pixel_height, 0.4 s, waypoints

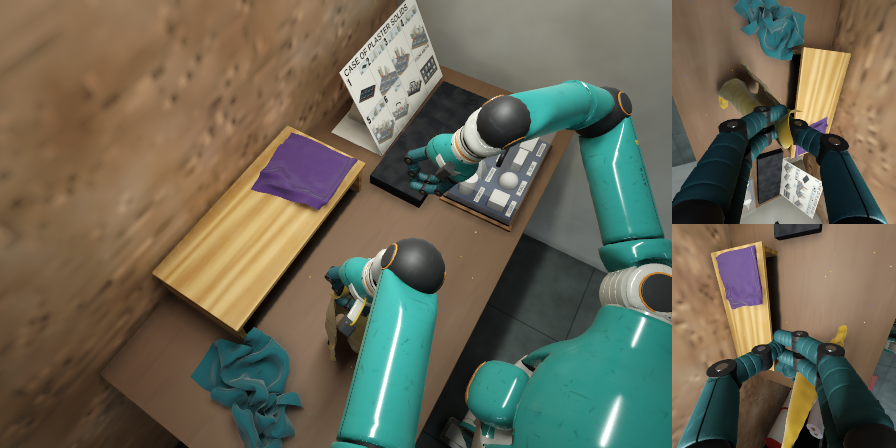R 130 693 503, -38 90 23, 76 44 -48, 0, tips 0 -8 141, 12 -3 144, -12 -2 143. L -13 692 283, -37 90 25, -76 -44 48, 0, tips 0 1 144, 12 -4 147, -12 -4 148. Base. Camera 1121, -3 86 51, 100 4 0

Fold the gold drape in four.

R417180428500500500501t500492503i500505503m500505503 L342291428t500478486i500520490m500522488 B500500500
